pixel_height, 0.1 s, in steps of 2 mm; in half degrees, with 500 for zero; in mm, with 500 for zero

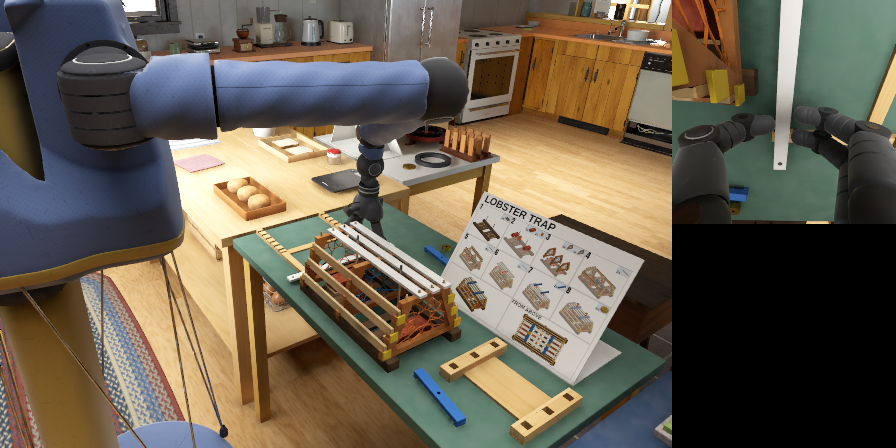R 99 757 1342, -1 100 2, -56 -2 83, 19, tips 0 -22 159, 15 20 160, -15 20 160. Camera 1575, 1 45 89, 100 -1 0

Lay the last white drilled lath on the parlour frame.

R364250403500500501501t500499500i500500500m500500500
